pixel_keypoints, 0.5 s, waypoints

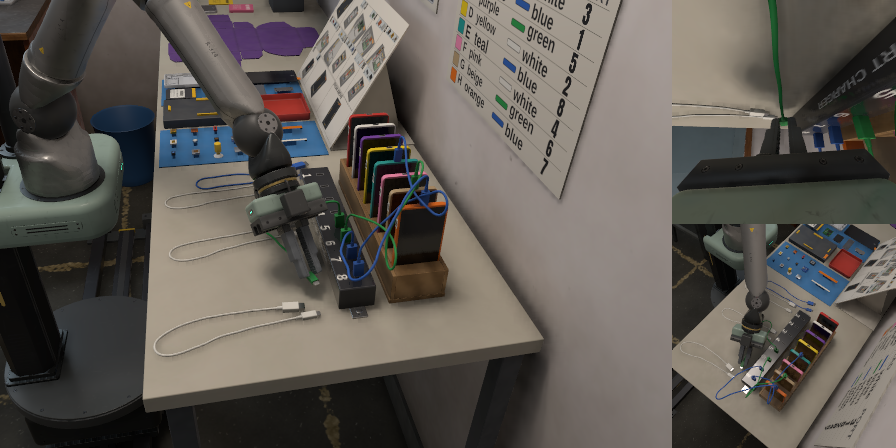R -42 67 895, 35 93 -7, 84 -28 47, 11. Base. Camera 621, 4 -81 -59

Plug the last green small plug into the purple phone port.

R419375502444476473452477476 B500500500
